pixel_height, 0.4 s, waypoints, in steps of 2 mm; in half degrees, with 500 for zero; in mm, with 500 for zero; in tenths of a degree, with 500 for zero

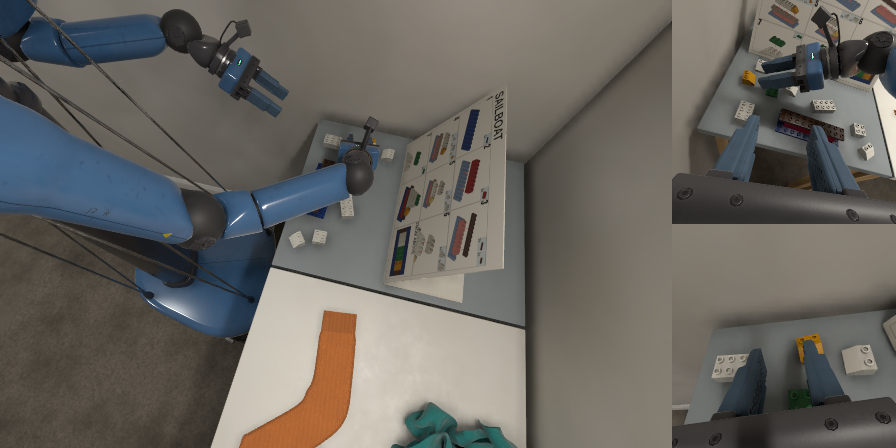R 97 686 543, 12 54 83, 99 0 -15, 39. L -106 562 553, 80 56 -22, -18 -12 -98, 50. Base. Camera 1512, 4 91 40, 100 -5 0

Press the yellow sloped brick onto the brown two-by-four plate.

R371135406500494500500 L277100475500500500500 B500499500
